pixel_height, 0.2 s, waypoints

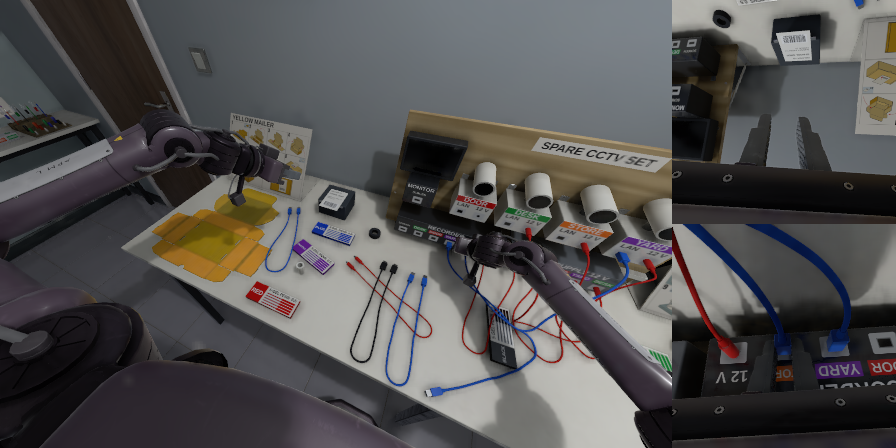R 424 588 450, 27 76 60, -91 1 41, 14. L -119 344 520, 50 62 61, -78 0 63, 25. Base. Head 24 46. Camera 659, 0 72 69, 100 0 0

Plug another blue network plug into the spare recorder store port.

R467246074504501499486 L291172313500500500500 B500500500
